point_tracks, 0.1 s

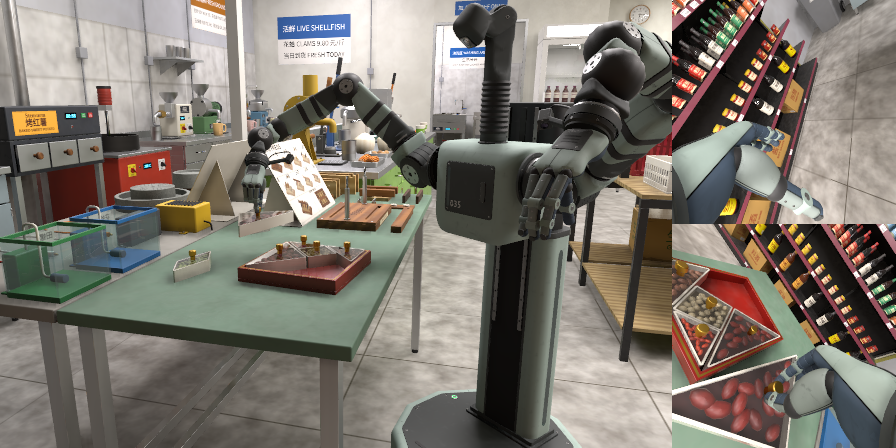R -211 -43 1380, 0 97 23, -12 23 -97, 5, tips 13 25 105, 13 50 105, 6 37 54, -8 34 49. L 263 -1 633, -1 97 23, 77 -14 62, 81, tips 13 10 103, 18 -89 104, 3 -89 105, -11 -90 102. Base. Camera 411, 0 -97 -23
0: (255.1, 162.5, 1.352)
1: (258.0, 206.1, 1.392)
2: (255.4, 208.0, 1.367)
3: (0.013, 0.025, 0.105)
4: (0.013, 0.050, 0.105)
5: (0.006, 0.037, 0.054)
6: (-0.008, 0.034, 0.049)
10: (558.5, 123.2, 0.605)
11: (568.2, 216.7, 0.664)
12: (526.2, 228.3, 0.602)
13: (0.013, 0.010, 0.103)
14: (0.018, -0.089, 0.104)
15: (0.003, -0.089, 0.105)
16: (-0.011, -0.090, 0.102)
base: (0.000, 0.000, 0.000)

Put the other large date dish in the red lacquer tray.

0: (261.2, 163.7, 1.315)
1: (264.7, 208.8, 1.353)
2: (260.9, 210.3, 1.334)
3: (0.014, 0.040, 0.100)
4: (0.015, 0.037, 0.099)
5: (0.006, 0.037, 0.053)
10: (558.7, 123.1, 0.605)
11: (568.2, 216.5, 0.664)
12: (526.2, 228.1, 0.602)
